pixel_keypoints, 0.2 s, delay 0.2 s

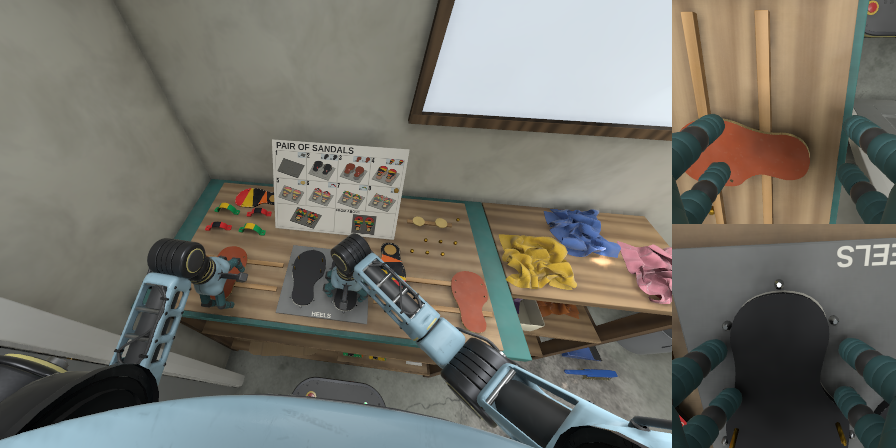R 29 193 702, -2 59 81, -99 -14 8, 71, tips 19 -44 131, 19 43 131, -19 43 131, -19 -38 130. L -281 161 633, 2 45 89, -12 89 -45, 76, tips 19 46 131, 19 -46 131, -19 -46 131, -19 46 131. Base. Head 6 53. Camera 1566, 0 -60 -80

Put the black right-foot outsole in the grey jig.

R512572506526602505492593505t500500500i500502500m500502500r500488501 L363558513375609505401557506t500502500i500498500m500498500r500502500 B500500500
